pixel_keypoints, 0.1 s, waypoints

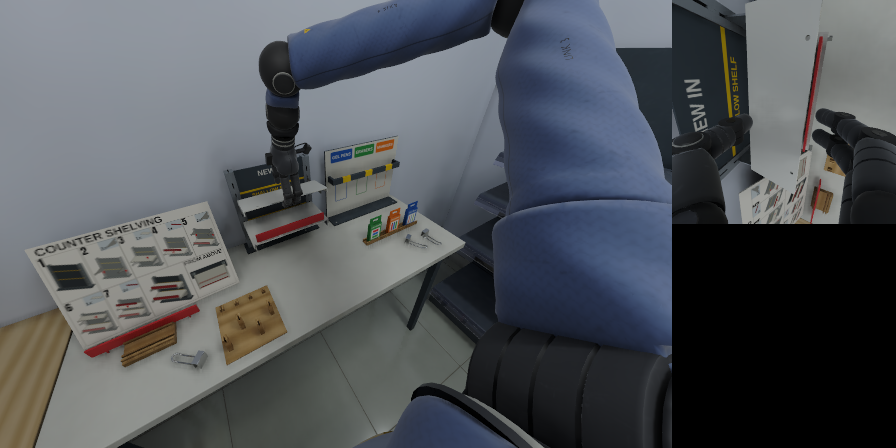R -171 -112 734, -18 56 81, 49 76 -42, 82, tips 0 -53 177, 15 51 178, -15 51 178. Base. Camera 657, 0 -79 -61

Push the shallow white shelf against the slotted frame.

R446404514441433509452461514t500504500i500498500m500498500 B500500500
